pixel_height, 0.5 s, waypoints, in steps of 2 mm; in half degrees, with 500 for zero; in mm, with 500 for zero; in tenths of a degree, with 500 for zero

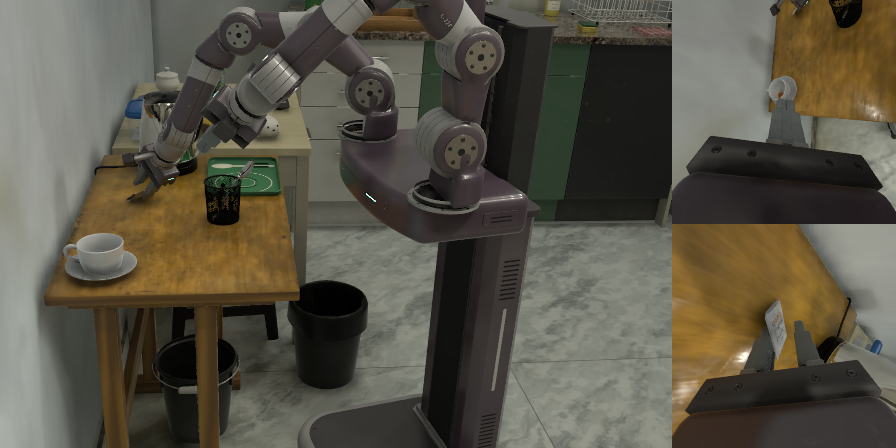R -433 724 1769, -48 77 43, -58 -64 50, 30. L -212 456 1335, -58 66 47, 76 65 2, 0. Base. Camera 1512, 2 41 91, 100 -4 0

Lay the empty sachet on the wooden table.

R152172419500500499500 L205142528500500500500 B501501500
